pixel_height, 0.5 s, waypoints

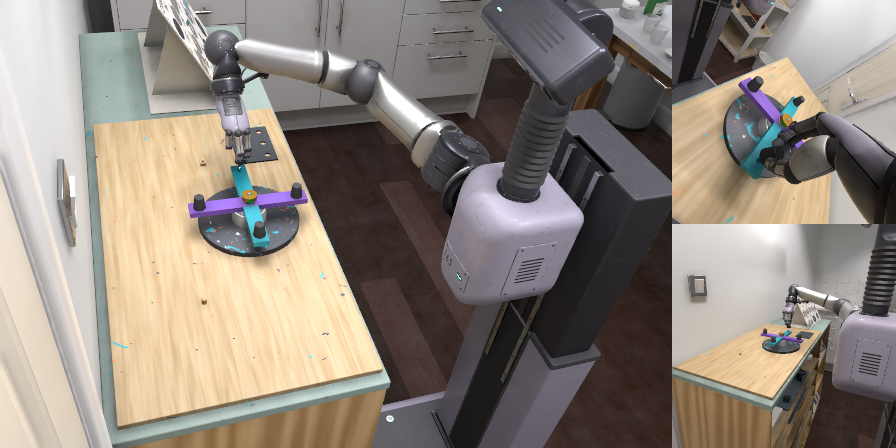R -119 785 1053, 0 100 0, 30 0 -96, 13, tips 13 26 104, 20 52 105, 6 52 105, -8 36 47. Base. Camera 898, 6 67 74, 100 -9 0

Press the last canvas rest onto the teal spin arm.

R238154107500500500487t501510497i499494499m500495498r500500500 B500500500
